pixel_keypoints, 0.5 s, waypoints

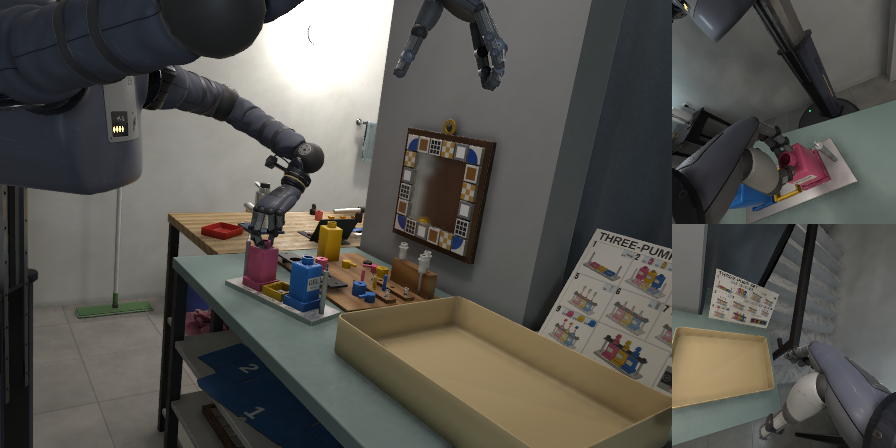R 145 -199 722, -12 97 22, 99 13 0, 96, tips 15 -12 123, 21 106 124, 4 106 125, -13 107 122, -28 104 102. L -162 40 1251, -13 97 22, 58 -10 81, 15, tips 14 -32 123, 25 -62 124, 5 -63 124, -10 -43 56, -22 -42 51. Base. Camera 456, 12 -97 -22

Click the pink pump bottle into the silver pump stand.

R624138503565268502651284502 L435445500432521495426523505t503476490i498511496m500511496r500500500l500500500 B500500500
